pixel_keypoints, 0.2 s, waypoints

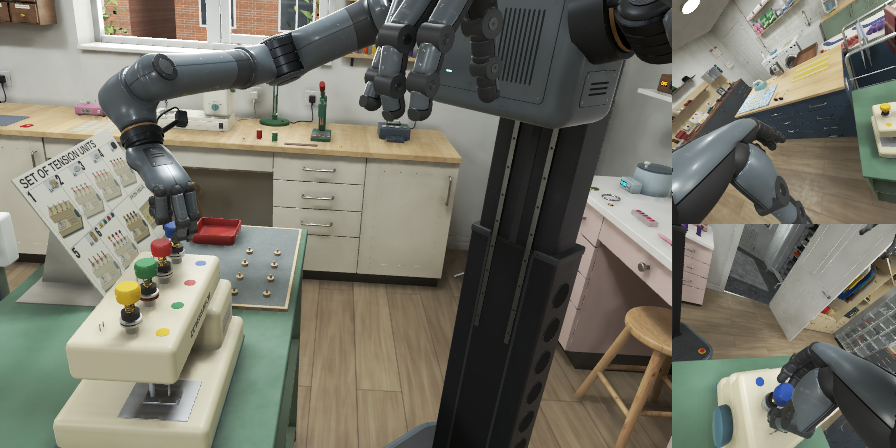R -262 6 830, -8 92 39, 68 34 -65, 36, tips 17 21 123, 26 73 125, 6 73 125, -13 40 67. L 79 -101 385, -6 92 40, 78 -20 59, 96, tips 17 13 122, 29 -106 123, 6 -107 125, -18 -107 121. Camera 597, 6 -92 -40

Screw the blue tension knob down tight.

R336397497326500485354508511t500502501i500495500m500497500r500500500 L629090499650294499548306499
